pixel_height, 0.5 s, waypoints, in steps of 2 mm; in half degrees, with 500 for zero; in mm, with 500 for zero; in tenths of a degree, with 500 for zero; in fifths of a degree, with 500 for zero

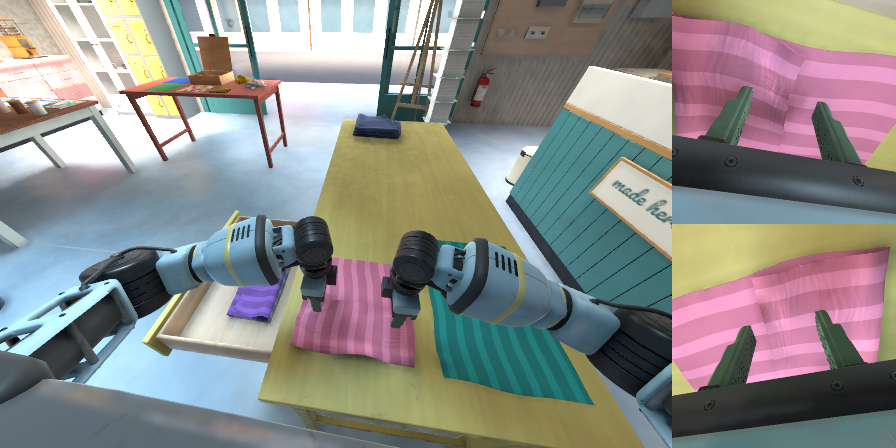R 144 521 257, 0 100 2, -13 2 -99, 60. L -42 522 296, 1 100 2, 12 -2 99, 60. Base. Head 9 43. Camera 1368, 0 68 73, 100 0 0

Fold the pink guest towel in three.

R398271421498500501488 L314261421498500500488 B500500500
